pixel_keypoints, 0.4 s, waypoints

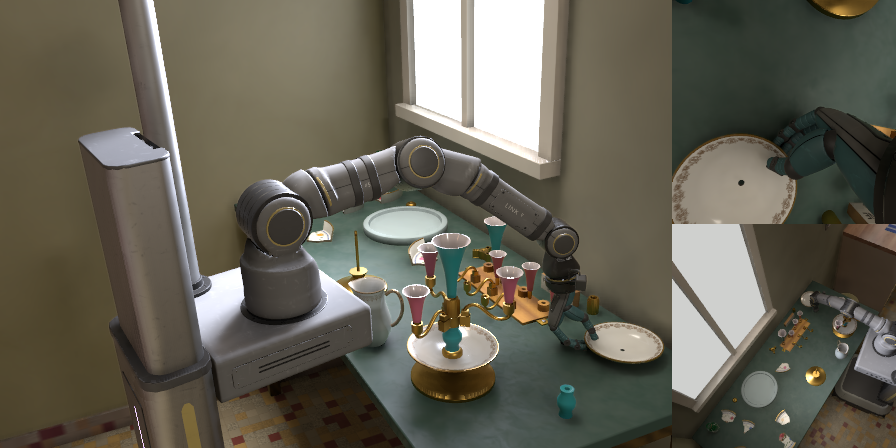R 482 222 1308, 75 65 7, -61 65 46, 13, tips 13 26 105, 20 52 105, 5 51 105. Base. Camera 761, -7 -92 -38

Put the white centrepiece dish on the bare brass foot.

R703612500753666502745676498t500507500i500493500m500494501 B500500500
